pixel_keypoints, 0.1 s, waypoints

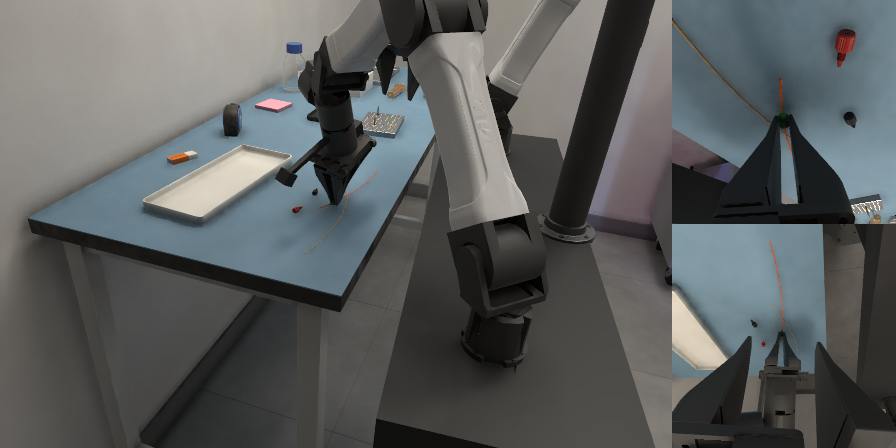R 122 -258 1014, -30 94 13, 80 33 -50, 54. L -2 -47 943, 15 65 75, -80 -36 48, 9. Camera 442, 4 -87 -49

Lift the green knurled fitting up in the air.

R575219483538306486570318484 L488361481495437480503442484
